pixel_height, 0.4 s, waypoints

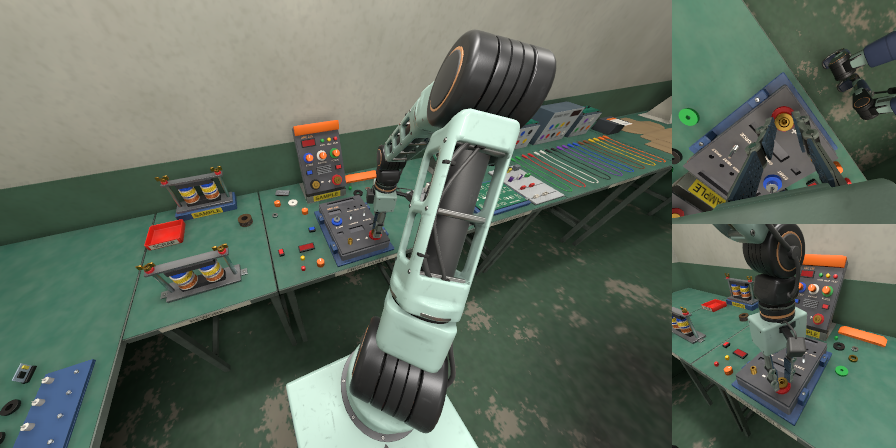R 146 587 543, -1 100 0, -3 0 -100, 30. Base. Camera 682, 0 72 69, 100 0 0

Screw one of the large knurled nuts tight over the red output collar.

R376228093499602499490
